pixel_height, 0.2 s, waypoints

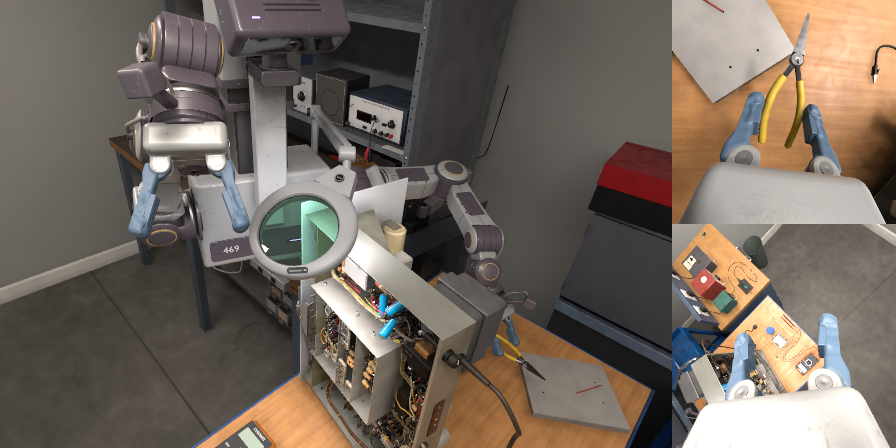R -123 211 333, 14 71 -69, -98 0 -20, 72. L 426 727 681, 33 81 -49, -83 0 -56, 43. Base. Camera 841, 3 53 85, 100 -5 0

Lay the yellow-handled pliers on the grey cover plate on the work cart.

R190222630500500500500 L504344114500500500491 B497512482
